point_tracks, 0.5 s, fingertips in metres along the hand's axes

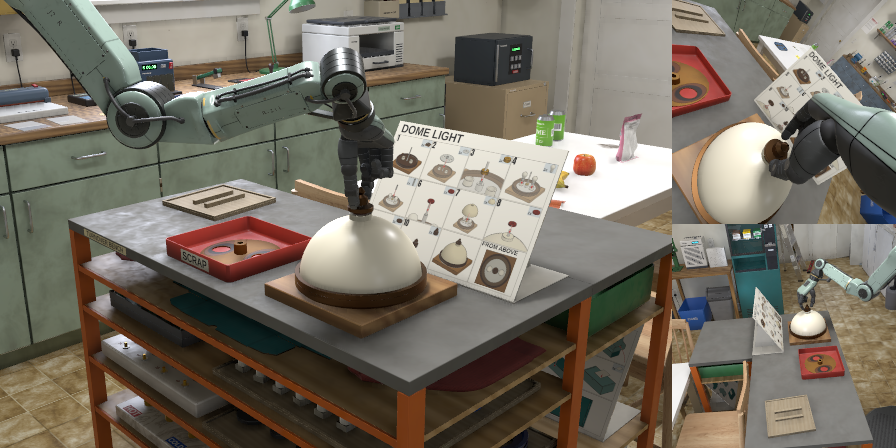R 45 -54 1450, 1 95 31, 40 -29 87, 25, tips 20 25 148, 20 87 150, 8 52 90, -13 49 80. Base. Camera 606, -1 -95 -31
0: (359.5, 128.2, 1.413)
1: (355.0, 196.5, 1.431)
2: (364.2, 190.2, 1.470)
3 thumb: (0.020, 0.025, 0.148)
4 index: (0.020, 0.087, 0.150)
5 middle: (0.008, 0.052, 0.090)
6 ring: (-0.013, 0.049, 0.080)
base: (0.000, 0.000, 0.000)

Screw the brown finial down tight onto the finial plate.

0: (359.3, 127.5, 1.412)
1: (363.0, 195.1, 1.434)
2: (355.8, 190.0, 1.466)
3 thumb: (0.019, 0.034, 0.148)
4 index: (0.020, 0.079, 0.150)
5 middle: (0.008, 0.052, 0.091)
6 ring: (-0.013, 0.049, 0.081)
